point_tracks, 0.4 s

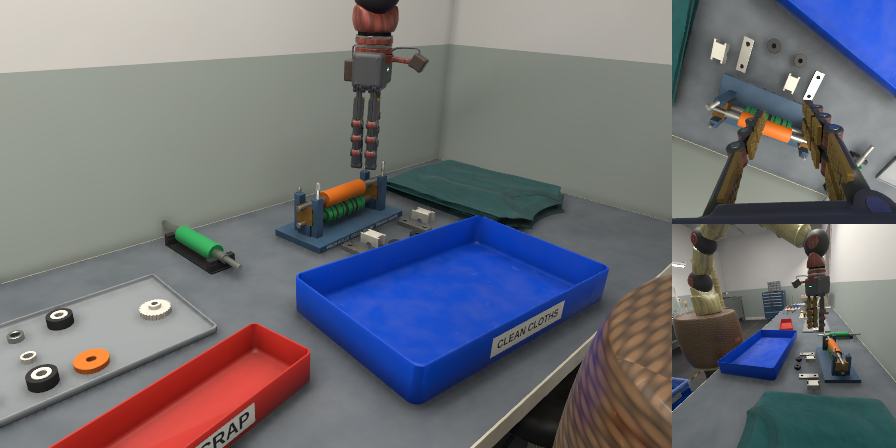R 59 -130 970, -3 92 40, -29 37 -88, 50. Base. Camera 434, 2 -92 -39
0: (370.7, 85.2, 0.922)
1: (371.6, 147.2, 1.001)
2: (362.4, 157.1, 0.939)
base: (0.000, 0.000, 0.000)

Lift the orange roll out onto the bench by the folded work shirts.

0: (353.9, 81.6, 0.957)
1: (342.8, 141.9, 1.034)
2: (360.8, 151.0, 0.977)
